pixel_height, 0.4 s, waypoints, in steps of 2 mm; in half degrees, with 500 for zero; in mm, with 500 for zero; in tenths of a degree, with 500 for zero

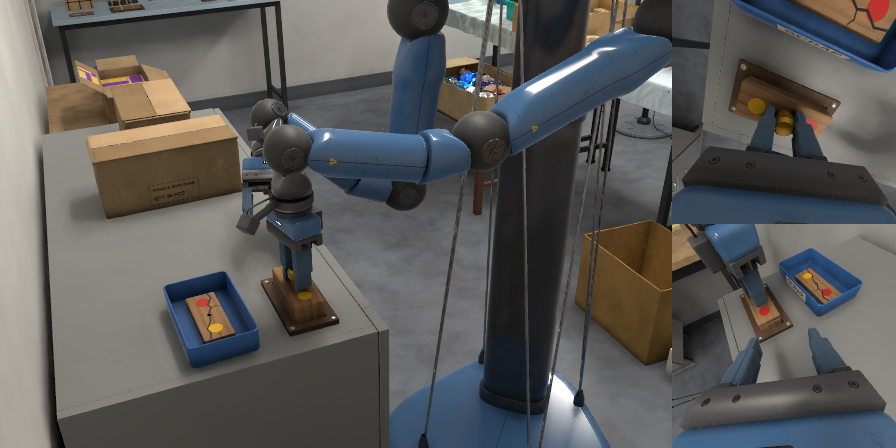R -143 589 1118, 2 57 -82, -100 0 -2, 66. L -89 620 978, -1 100 0, -55 0 83, 27. Base. Camera 1574, -2 47 88, 100 4 0

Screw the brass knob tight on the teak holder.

R269219493 L296275477500501500523 B500500500
